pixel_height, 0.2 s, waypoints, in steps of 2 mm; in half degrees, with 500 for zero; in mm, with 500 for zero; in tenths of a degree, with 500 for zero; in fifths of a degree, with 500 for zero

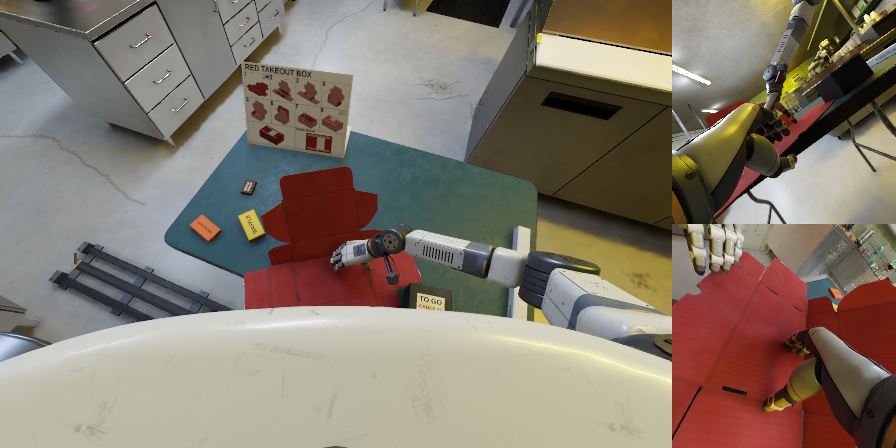R 52 798 266, -2 100 1, -100 -1 -2, 89, tips 15 -6 125, 21 98 126, 5 96 124, -12 99 122, -28 99 105. L -26 800 63, 48 64 60, -40 77 -50, 31, tips 15 -24 124, 21 -70 125, 4 -69 125, -12 -71 122, -28 -72 109. Base. Head 0 62. Camera 1563, 0 88 47, 100 0 0

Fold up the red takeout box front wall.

R352268377499500498500t500502500i500500500m499503501r500500500l500501500 L326334378499501500500t500500500i500500500l500500500 B500500500
